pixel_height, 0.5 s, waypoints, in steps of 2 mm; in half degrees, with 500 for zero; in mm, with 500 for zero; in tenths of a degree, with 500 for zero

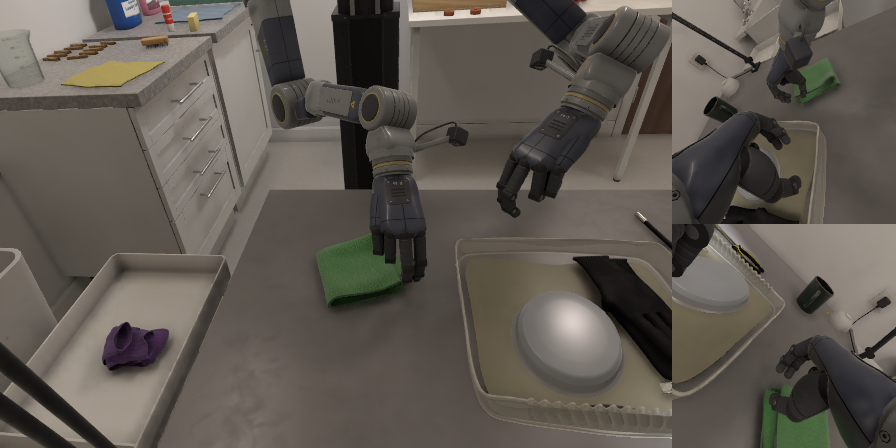R 76 460 498, 0 99 -10, 2 -10 -99, 28, tips 15 25 124, 24 69 125, 6 69 125, -10 40 66, -22 39 59. L 257 385 547, 0 100 0, 86 0 51, 46, tips 15 -16 124, 24 -77 126, 7 -77 125, -10 -40 66, -21 -39 59. Base. Camera 1267, -5 60 80, 100 8 0

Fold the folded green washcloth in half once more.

R387248420511460503519t500490500i500509500m500510500l500500500 L492205436500518500501t500500500i500500500m500500500l500500499 B500500500
